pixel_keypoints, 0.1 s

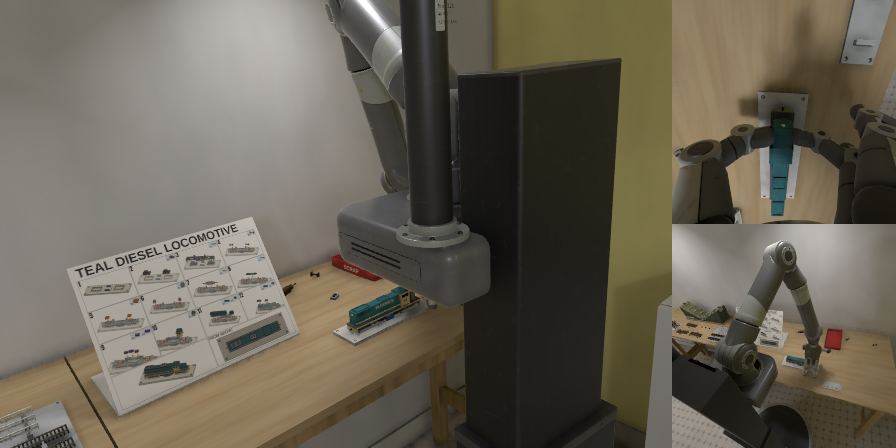R 185 155 1299, 11 96 27, 61 15 -77, 18, tips 0 -23 157, 30 95 176, 0 18 160, -30 95 176. Base. Camera 596, -9 -95 -29

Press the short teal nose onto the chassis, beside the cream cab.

R569527501569594496576597505t500509496i500500500m500483492r500500500 B500500500
